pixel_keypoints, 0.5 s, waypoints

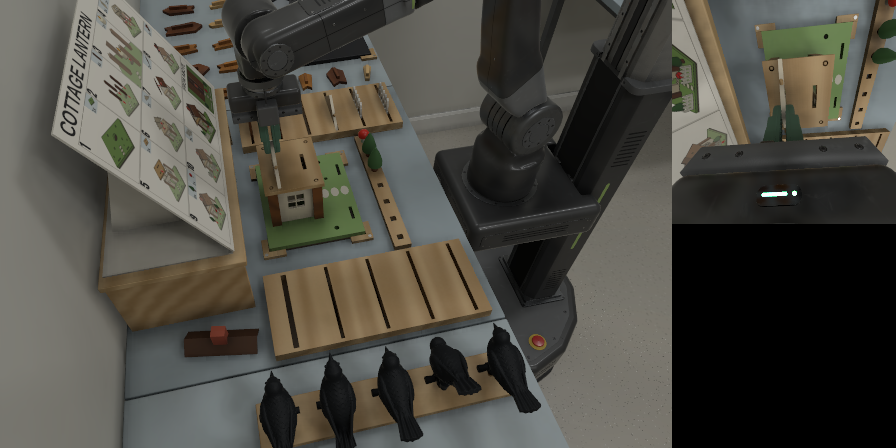R -112 -138 888, 2 63 77, 98 -18 13, 5. Base. Camera 763, -2 -63 -77

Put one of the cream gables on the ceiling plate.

R427301510424389508447384510 B500500500
